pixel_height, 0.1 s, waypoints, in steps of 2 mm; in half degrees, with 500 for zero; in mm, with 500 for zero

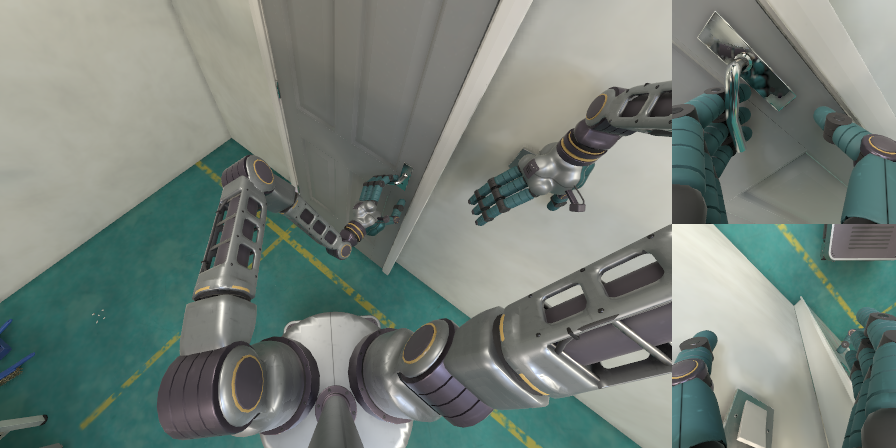R 544 728 445, 0 100 0, -100 0 -7, 202, tips 0 -119 232, 37 116 235, 0 116 235, -37 116 235. L 243 991 676, 67 3 74, 53 68 -50, 96, tips 0 61 232, 37 -59 235, 0 -64 235, -37 -66 235. Camera 1920, 0 88 47, 100 0 0

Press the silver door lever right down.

R516206596500500500500 L392195460500500501485t500500500i500506500m500514499r500514499
